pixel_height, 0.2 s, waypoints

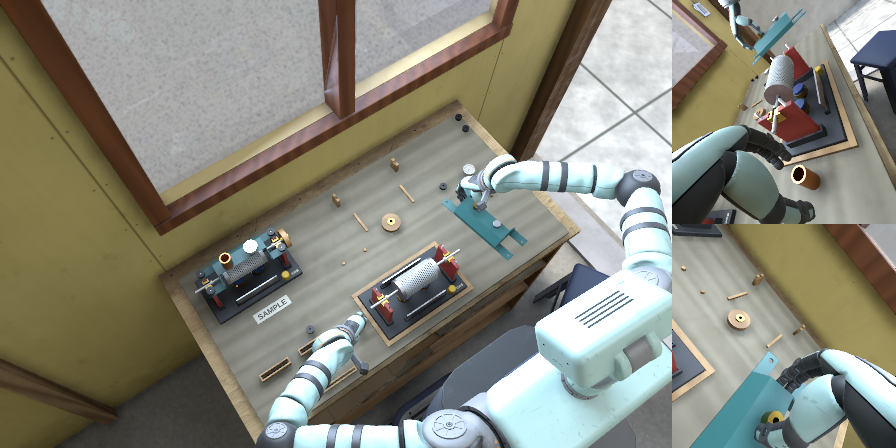R 324 1419 745, 15 96 -21, -61 26 75, 41, tips 13 12 104, 20 65 105, 6 66 105. L 12 1483 405, 0 100 -1, -41 -1 -91, 47, tips 13 -10 104, 20 -69 105, 5 -69 105. Base. Camera 1609, -2 90 44, 100 3 0

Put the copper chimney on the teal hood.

R466207197495472509485t500514498i499494499m500492498 L357324113501491501501t500500500i500500500m500500500 B500500500
